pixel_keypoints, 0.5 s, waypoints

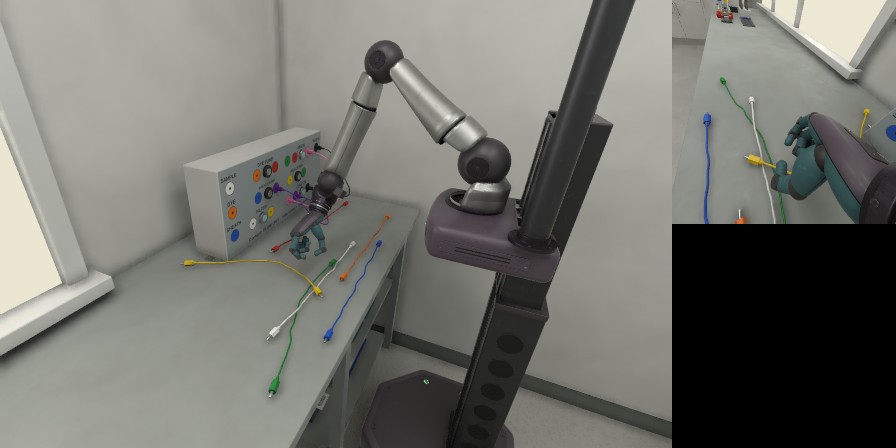R -71 99 970, 18 98 7, -88 19 -44, 13, tips 17 27 106, 17 67 107, 7 44 75, -10 40 66, -21 39 59. Base. Camera 1455, 4 -89 -45

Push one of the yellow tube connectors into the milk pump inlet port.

R469516497484575501472581496t501500500i500501500m500500500r500501500l500500500 B500500500
